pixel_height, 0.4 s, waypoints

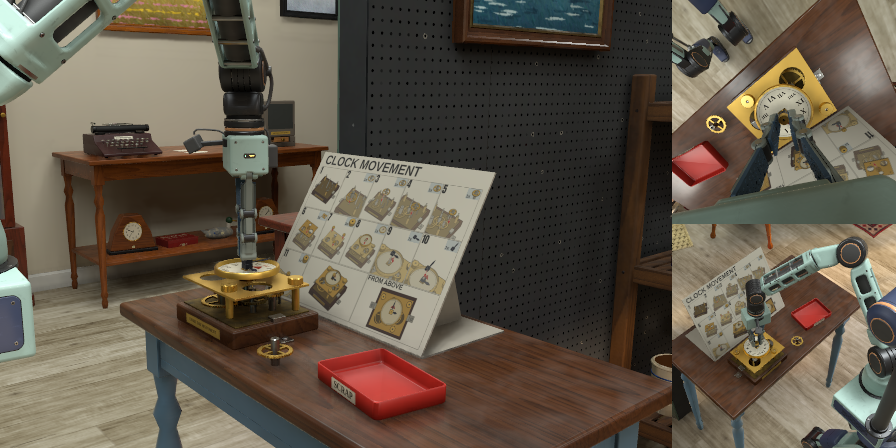R -145 260 1146, 0 100 1, -28 -1 96, 17. Base. Camera 395, 0 19 98, 100 -1 0

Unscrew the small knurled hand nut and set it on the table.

R246244136500469500492 B500500500
